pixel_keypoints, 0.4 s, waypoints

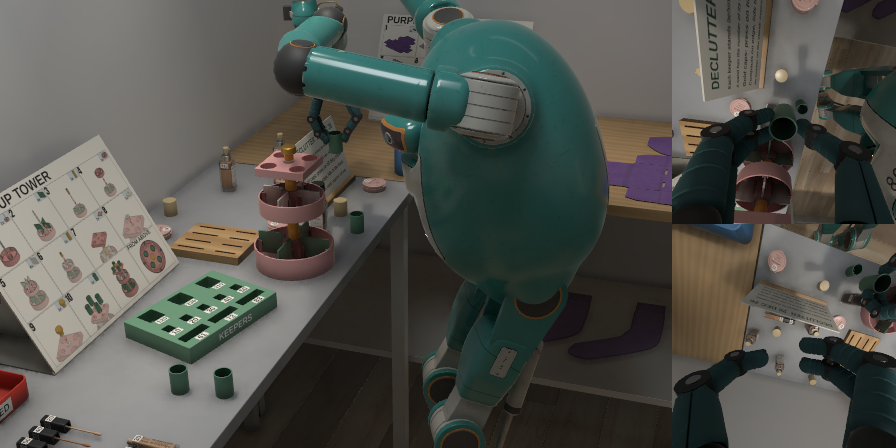R -63 -352 2183, 4 90 43, -3 43 -90, 30, tips 0 -24 130, 12 23 131, -12 23 131. L -2 -187 2073, 5 90 43, 96 7 -26, 21, tips 0 20 145, 12 -18 147, -12 -17 146. Base. Camera 914, -4 -90 -42

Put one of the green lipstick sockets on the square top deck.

R468181500472258499470265501t500500500i500500500m500500500 L458260438469347445456346441t500488496i500511497m500509497 B500500500
